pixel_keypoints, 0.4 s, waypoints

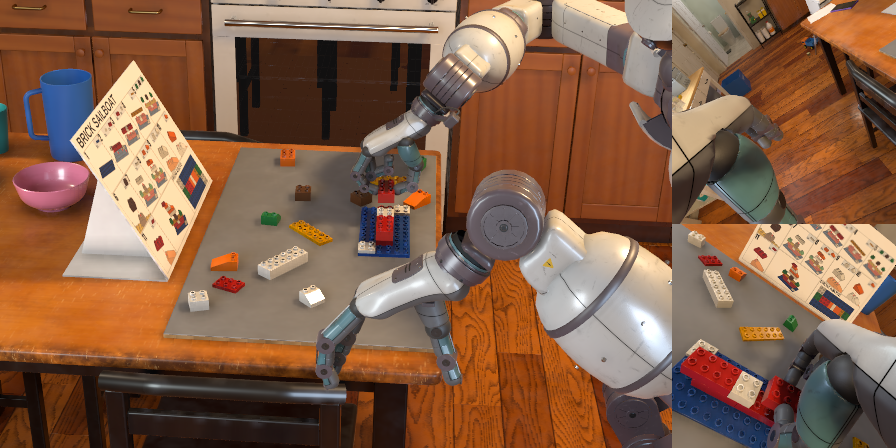R 96 -59 2102, -1 90 44, -100 -4 6, 13, tips 24 34 133, 26 80 136, 9 55 78. L 67 173 1294, -1 89 45, 100 4 -5, 119, tips 21 13 152, 30 -130 154, 6 -130 154. Base. Camera 969, 1 -89 -45

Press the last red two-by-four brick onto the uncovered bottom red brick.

R549380502552466502542466502t501510497i502488495m500500500 L558584500 B500500500
